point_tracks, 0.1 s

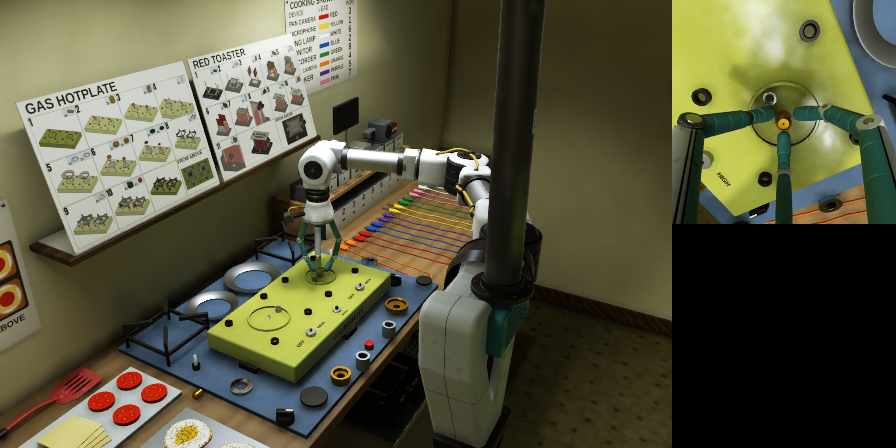R -43 118 1619, 1 90 44, 2 -44 90, 23, tips 0 -18 200, 15 9 200, -16 9 200. Base. Camera 914, -1 -90 -44
0: (317.6, 227.1, 1.566)
1: (318.4, 272.3, 1.600)
2: (319.1, 263.9, 1.638)
3: (0.000, -0.018, 0.200)
4: (0.015, 0.009, 0.200)
5: (-0.016, 0.009, 0.200)
base: (0.000, 0.000, 0.000)

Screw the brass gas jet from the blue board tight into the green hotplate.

0: (317.9, 227.3, 1.566)
1: (324.1, 271.5, 1.604)
2: (314.2, 265.1, 1.634)
3: (0.000, -0.017, 0.200)
5: (-0.016, 0.008, 0.200)
